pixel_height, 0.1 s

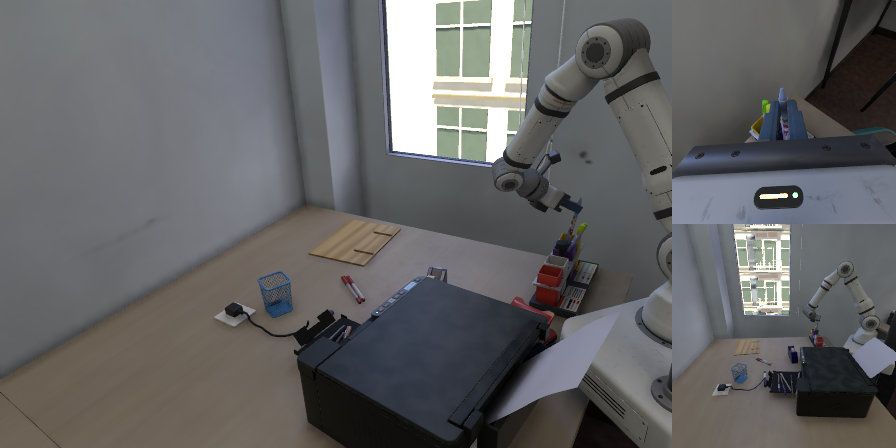R 567 562 1175, 84 53 13, 15 1 -99, 9. Base. Camera 785, -4 43 90, 100 9 0

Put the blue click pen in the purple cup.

R573207219500500500498 B500500500
